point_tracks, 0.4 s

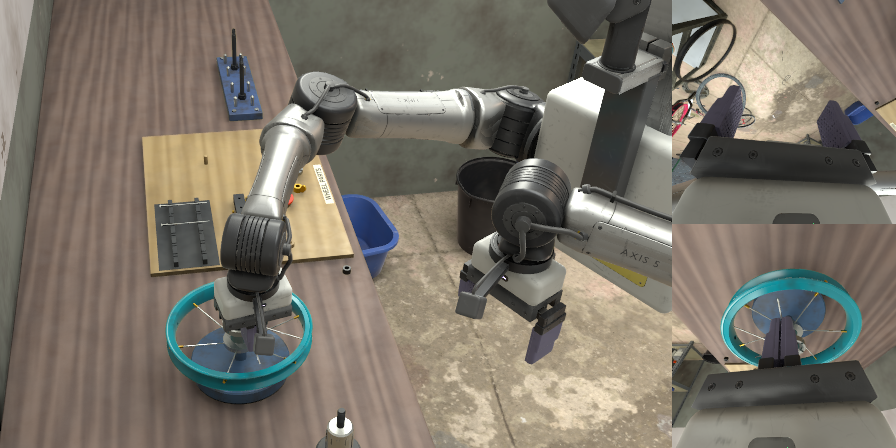R -118 157 1219, -8 75 65, -92 20 -34, 0. L 198 116 1017, -5 80 60, -64 -48 60, 94. Base. Camera 1830, 5 -80 -60
0: (252.4, 273.3, 1.140)
1: (258.1, 332.7, 1.222)
2: (244.3, 336.2, 1.215)
10: (521.9, 241.4, 0.946)
11: (468.5, 296.4, 1.052)
12: (542.2, 349.8, 0.983)
base: (0.000, 0.000, 0.000)

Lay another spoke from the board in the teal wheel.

0: (254.1, 286.3, 1.151)
1: (259.6, 345.3, 1.232)
2: (246.0, 348.8, 1.225)
10: (522.0, 241.4, 0.946)
11: (468.5, 296.4, 1.052)
12: (542.3, 349.7, 0.983)
